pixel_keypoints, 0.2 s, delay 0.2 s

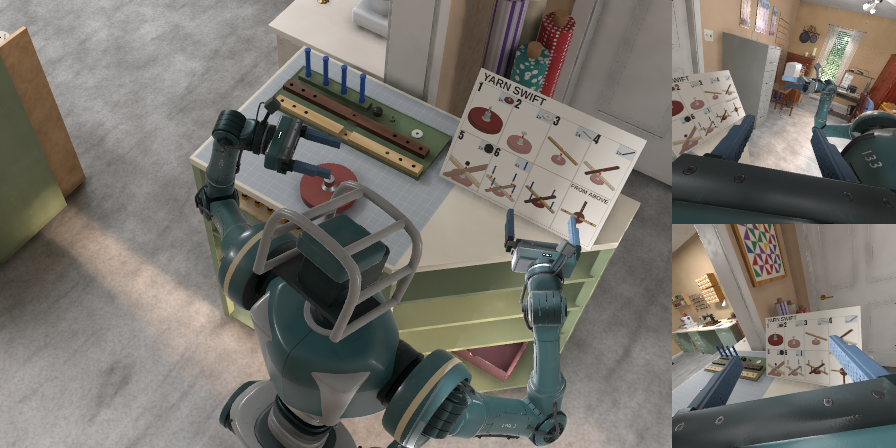R 403 -8 1557, 12 -76 64, 99 13 -3, 110. L -12 -132 1580, 96 28 -3, -25 78 -58, 72. Base. Camera 1598, 1 -58 -81

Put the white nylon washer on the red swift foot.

R705565500 L459364544512402561515369551 B500500500
